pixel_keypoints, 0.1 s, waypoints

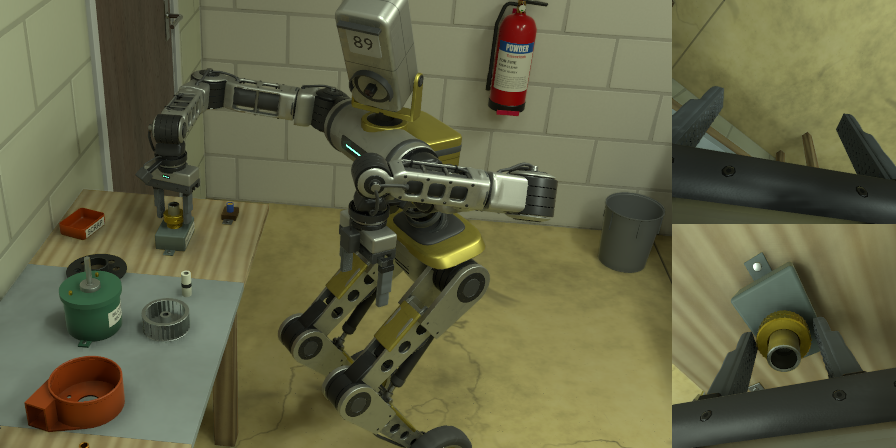R -362 -21 1926, -4 86 50, -94 -21 27, 56. L 49 101 1515, -5 86 50, 50 45 -74, 110. Base. Camera 1028, 5 -86 -50

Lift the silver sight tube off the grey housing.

R336405496354482496324471497 L531497500 B500500501
